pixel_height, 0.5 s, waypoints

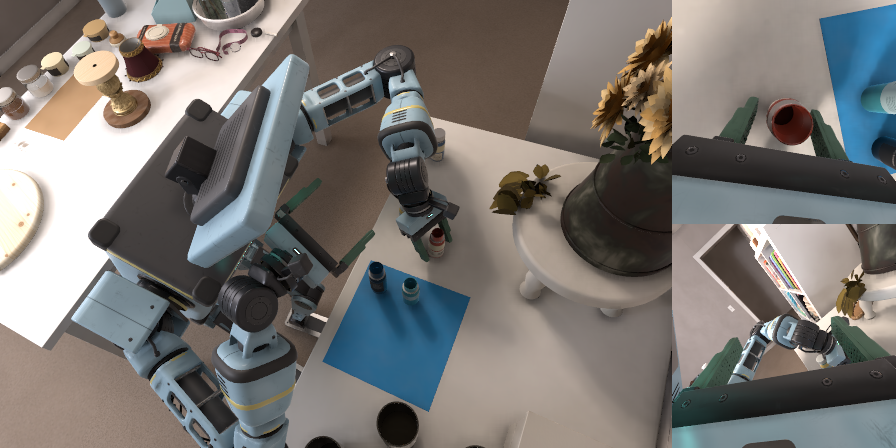R -83 638 392, 66 7 75, 66 41 -63, 110. L 94 964 480, 28 90 -34, -78 0 -62, 62. Camera 993, -12 86 50, 99 14 0

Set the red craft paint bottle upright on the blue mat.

R340211354 L435245029500500500467
